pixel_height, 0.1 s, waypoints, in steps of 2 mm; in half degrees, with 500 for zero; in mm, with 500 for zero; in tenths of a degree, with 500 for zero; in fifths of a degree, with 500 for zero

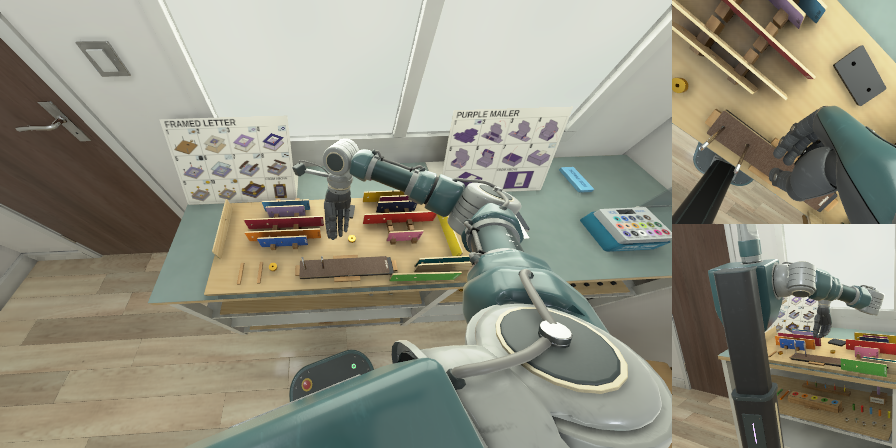R -13 554 337, 1 60 -80, -12 79 60, 11, tips 15 34 125, 21 60 126, 4 59 125, -12 61 122, -27 61 109. Base. Head -18 56. Camera 1465, 0 83 56, 100 0 0

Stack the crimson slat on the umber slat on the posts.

R307220460550498503501t500500500i500499500m500500500r500501500l500501500 B500499500 E503500
